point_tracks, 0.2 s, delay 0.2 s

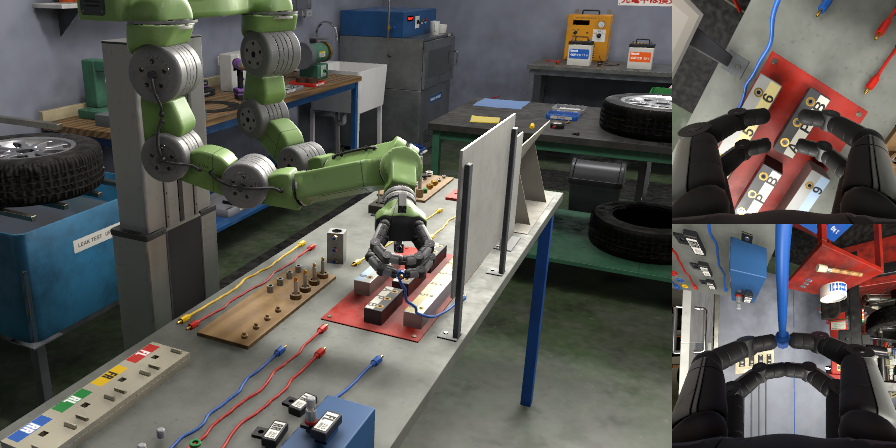R 112 80 1185, -4 73 -68, 100 3 -3, 9, tips 17 -13 131, 18 12 130, -18 5 131, -18 -5 131. L 140 108 1542, 1 100 3, -100 1 -5, 27, tips 18 21 131, 18 -22 131, -18 -22 131, -18 22 131. Base. Camera 720, 1 -94 -34
0: (399.4, 218.6, 1.266)
1: (392.4, 270.3, 1.185)
2: (409.8, 270.8, 1.184)
3: (0.017, -0.013, 0.131)
4: (0.018, 0.012, 0.130)
5: (-0.018, 0.005, 0.131)
6: (-0.018, -0.005, 0.131)
10: (398.4, 217.3, 1.538)
11: (388.2, 272.1, 1.540)
12: (409.3, 271.8, 1.543)
13: (0.018, 0.021, 0.131)
14: (0.018, -0.022, 0.131)
15: (-0.018, -0.022, 0.131)
16: (-0.018, 0.022, 0.131)
base: (0.000, 0.000, 0.000)

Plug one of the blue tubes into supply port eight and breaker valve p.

0: (400.8, 176.0, 1.224)
1: (409.2, 221.8, 1.134)
2: (421.3, 221.3, 1.137)
3: (0.018, 0.007, 0.116)
4: (0.018, -0.016, 0.108)
5: (-0.018, -0.024, 0.106)
6: (-0.018, 0.024, 0.105)
10: (389.3, 226.7, 1.504)
11: (378.9, 282.8, 1.504)
12: (400.6, 282.5, 1.506)
13: (0.018, 0.021, 0.130)
